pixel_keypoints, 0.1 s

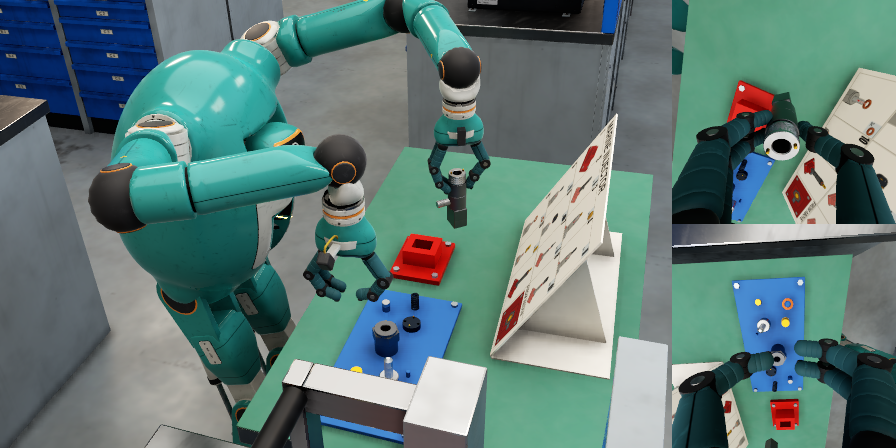R 22 111 1194, 7 83 55, -94 -14 33, 20, tips 0 -19 129, 12 18 130, -12 18 130. L 234 -80 1520, 7 83 55, 100 -6 -3, 26, tips 0 22 145, 12 -20 146, -12 -22 147. Base. Camera 1849, -7 -83 -56

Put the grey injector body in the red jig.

R508511501527612500500604501t500500500i500500500m500500500 L617352494623434497608439493t500478491i500517493m500520493 B500500500
